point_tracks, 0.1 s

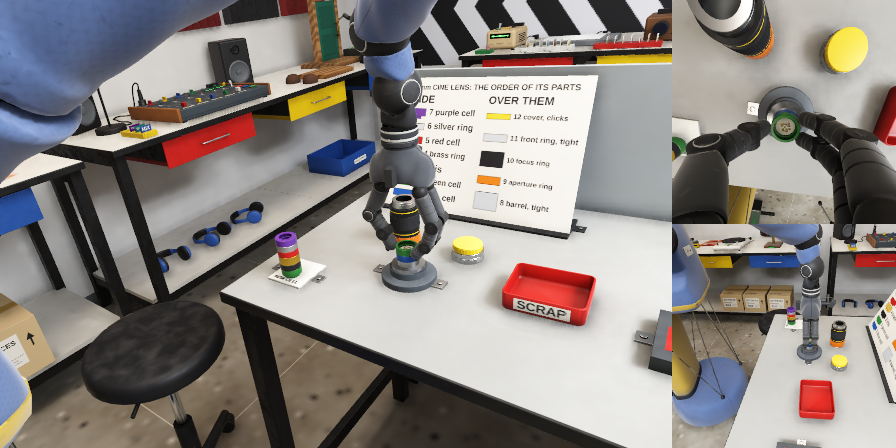R 122 32 826, 11 90 42, 85 13 -50, 33, tips 0 -29 176, 15 27 178, -15 27 178. Camera 468, -12 -90 -43
0: (400.9, 177.1, 0.775)
1: (390.7, 238.9, 0.840)
2: (418.6, 243.5, 0.813)
3: (0.000, -0.029, 0.176)
4: (0.015, 0.027, 0.178)
5: (-0.015, 0.027, 0.178)

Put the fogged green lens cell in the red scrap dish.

0: (400.9, 177.2, 0.775)
1: (395.2, 239.7, 0.835)
2: (413.7, 242.8, 0.817)
3: (0.000, -0.017, 0.172)
4: (0.015, 0.018, 0.175)
5: (-0.015, 0.018, 0.175)
